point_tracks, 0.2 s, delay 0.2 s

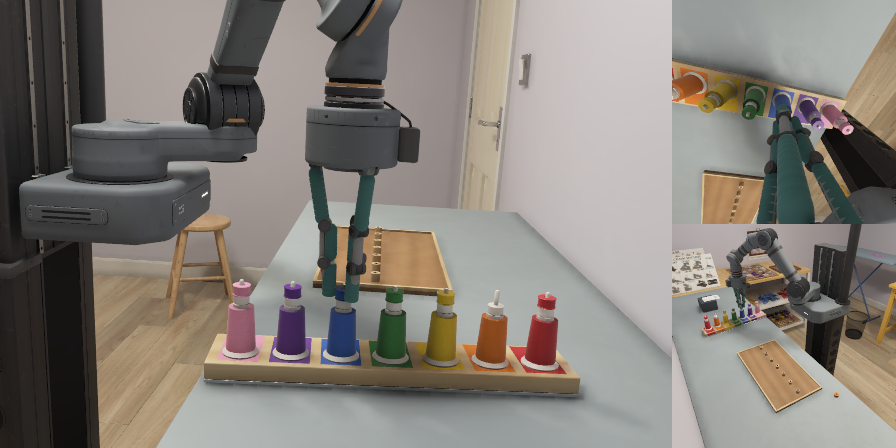R 10 70 713, -5 98 21, -55 15 -82, 18. Base. Camera 335, 5 -97 -22
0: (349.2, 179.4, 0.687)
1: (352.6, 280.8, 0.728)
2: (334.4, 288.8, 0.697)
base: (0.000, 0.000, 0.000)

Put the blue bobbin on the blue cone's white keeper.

0: (349.1, 180.9, 0.688)
1: (355.3, 281.0, 0.734)
2: (331.3, 291.6, 0.692)
